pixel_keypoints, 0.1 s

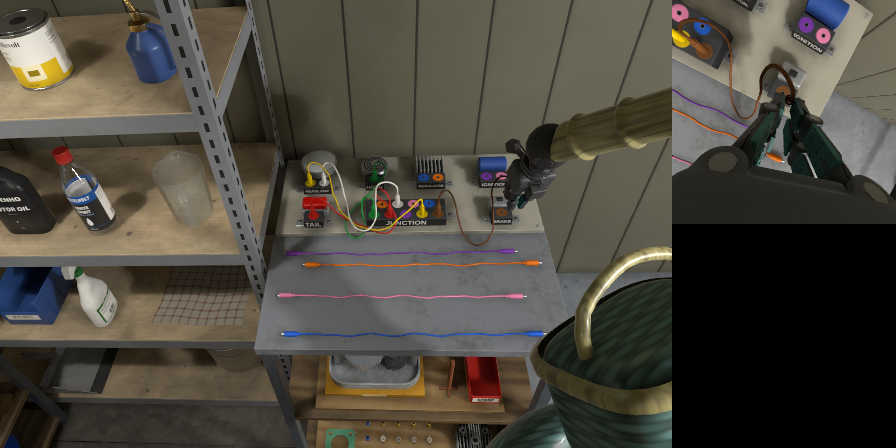R 412 -62 1233, 2 37 93, 99 -16 4, 11. Base. Camera 1845, -9 -68 -73

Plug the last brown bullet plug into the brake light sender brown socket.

R689434527669467525678465525 B500500500
